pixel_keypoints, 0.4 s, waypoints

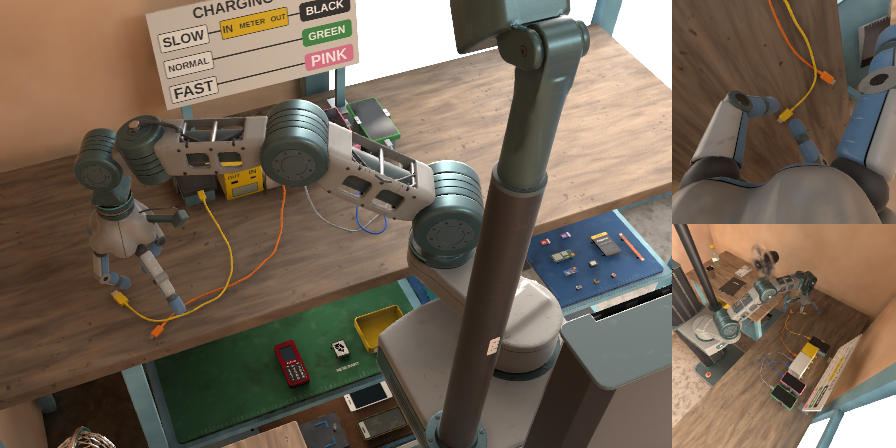R -343 83 1345, 0 68 73, -70 52 -48, 26, tips 0 -22 158, 124 0 138, 0 22 158, -124 0 138. Base. Camera 1123, 0 -68 -74

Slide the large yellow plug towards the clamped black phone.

R270539530294596527274615529i499500500m500500500r501500500 B500500500
